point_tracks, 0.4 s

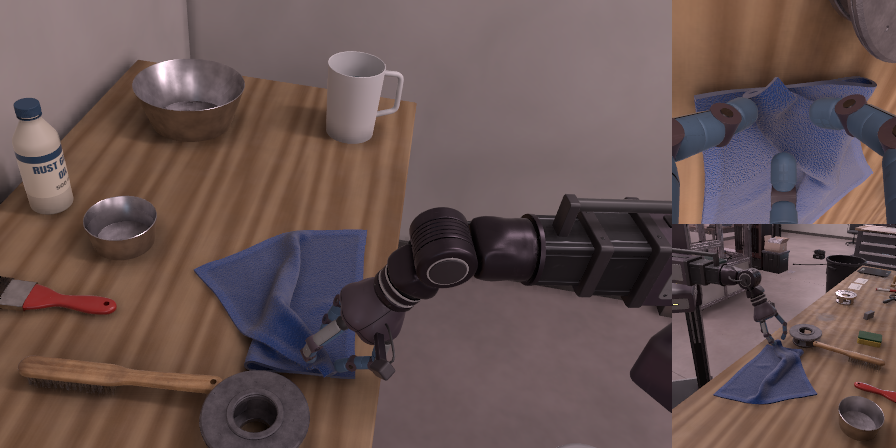R -12 173 863, -54 59 59, -75 -66 -2, 38, tips 0 -27 146, 23 13 146, -24 13 146. Camera 733, 8 -76 -64
0: (377.0, 303.9, 0.792)
1: (341.8, 363.0, 0.863)
2: (310.2, 335.3, 0.862)
3: (0.000, -0.027, 0.146)
4: (0.023, 0.013, 0.146)
5: (-0.024, 0.013, 0.146)

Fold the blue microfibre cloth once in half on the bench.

0: (398.1, 291.8, 0.786)
1: (340.1, 345.9, 0.847)
2: (315.8, 312.2, 0.842)
5: (-0.023, 0.013, 0.146)
